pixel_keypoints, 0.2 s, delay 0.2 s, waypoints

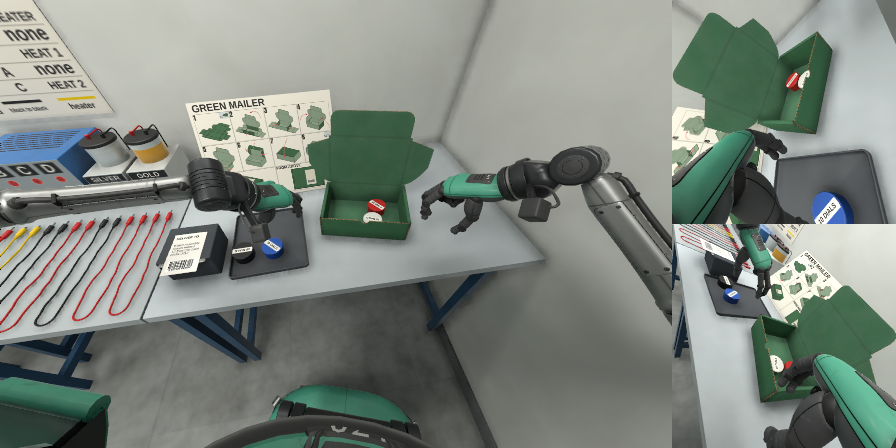R 230 -8 488, -6 62 78, -76 -54 36, 50, tips 15 15 124, 24 80 125, 6 79 125, -10 40 67, -22 39 59. L -137 -6 548, -16 50 85, -73 52 -44, 85, tips 15 3 124, 24 -97 126, 7 -97 126, -10 -40 66, -21 -39 59. Base. Head 8 42. Camera 508, -2 -66 -75

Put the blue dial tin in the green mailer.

R633429501620507499588480503t500500500i500500500m500500499r500500500l501500499 L428472508415533499449496508t500500500i500500500m500500500r500500499l501501499 B500500500 E499499
